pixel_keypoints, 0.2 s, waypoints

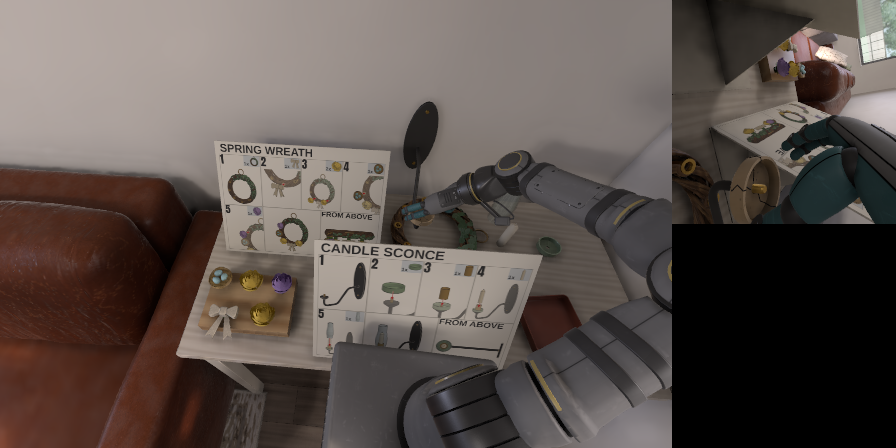R 207 -27 744, -10 17 98, -97 19 -13, 76, tips 12 -5 104, 18 84 105, 3 84 105. Base. Camera 777, 0 -58 -82

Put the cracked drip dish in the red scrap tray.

R606465528603479523567489525t500500500i500500500m500500500 B500500500
